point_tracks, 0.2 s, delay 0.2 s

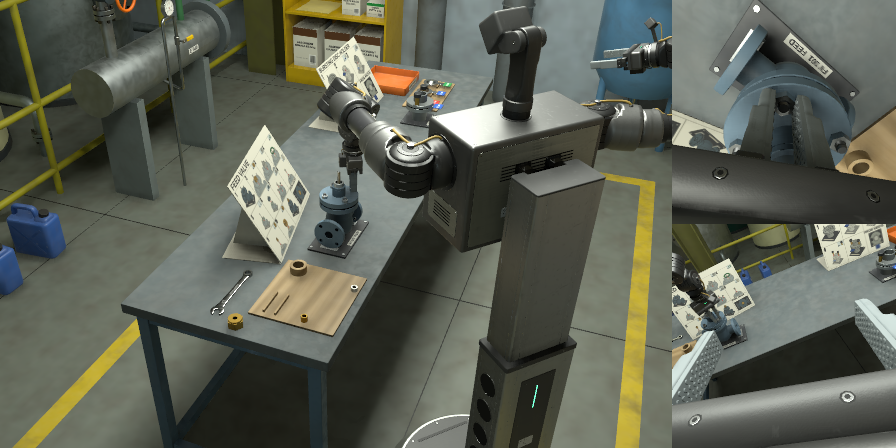R 754 -466 2012, -79 -5 61, 57 -42 71, 110. L 54 -120 2243, 1 83 56, 8 55 -83, 16. Base. Camera 2118, 0 -83 -55
0: (645.7, 54.6, 1.939)
1: (593.7, 64.5, 1.966)
2: (607.8, 52.8, 2.058)
10: (352.5, 151.4, 2.177)
11: (352.7, 188.0, 2.228)
12: (351.6, 182.3, 2.258)
base: (0.000, 0.000, 0.000)

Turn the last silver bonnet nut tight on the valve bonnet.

0: (645.6, 54.6, 1.939)
1: (593.6, 64.5, 1.966)
2: (607.7, 52.8, 2.058)
10: (352.5, 151.7, 2.178)
11: (352.9, 189.6, 2.223)
12: (351.2, 181.5, 2.265)
